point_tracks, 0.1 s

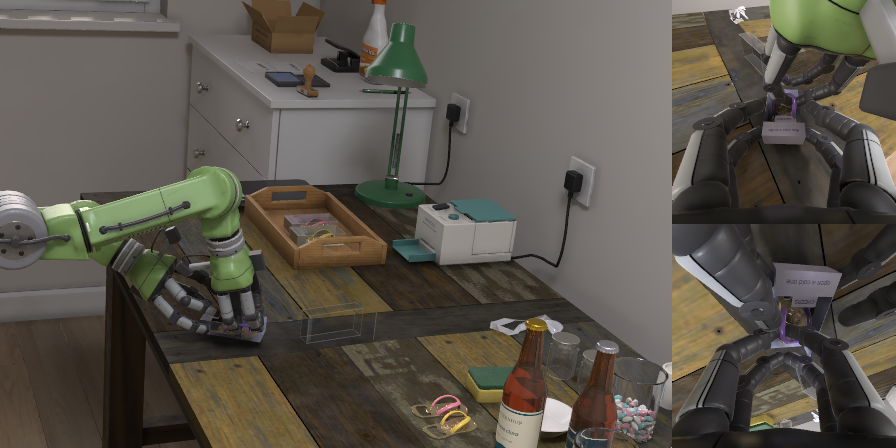R -147 166 1864, 18 86 48, 4 -50 87, 0, tips 18 -9 147, 18 7 147, -18 6 146, -18 -6 146. L -209 146 1879, 83 55 8, -13 32 -94, 44, tips 18 30 146, 18 -30 147, -18 -31 147, -18 31 147. Camera 837, 9 -94 -34
0: (230.4, 262.4, 1.806)
1: (246.1, 326.4, 1.855)
2: (247.3, 319.5, 1.872)
3: (0.018, -0.009, 0.147)
4: (0.018, 0.007, 0.147)
5: (-0.018, 0.006, 0.146)
6: (-0.018, -0.006, 0.146)
10: (150.0, 271.0, 1.870)
11: (205.7, 317.9, 1.849)
12: (214.7, 302.7, 1.909)
13: (0.018, 0.030, 0.146)
14: (0.018, -0.030, 0.147)
15: (-0.018, -0.031, 0.147)
16: (-0.018, 0.031, 0.147)

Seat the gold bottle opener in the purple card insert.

0: (228.7, 269.3, 1.809)
1: (245.0, 333.0, 1.858)
2: (246.2, 326.1, 1.875)
3: (0.018, -0.006, 0.145)
4: (0.018, 0.002, 0.145)
5: (-0.018, 0.002, 0.144)
6: (-0.018, -0.002, 0.144)
10: (148.5, 279.2, 1.876)
11: (204.7, 325.1, 1.854)
12: (213.7, 309.8, 1.914)
15: (-0.018, -0.025, 0.145)
16: (-0.018, 0.025, 0.146)
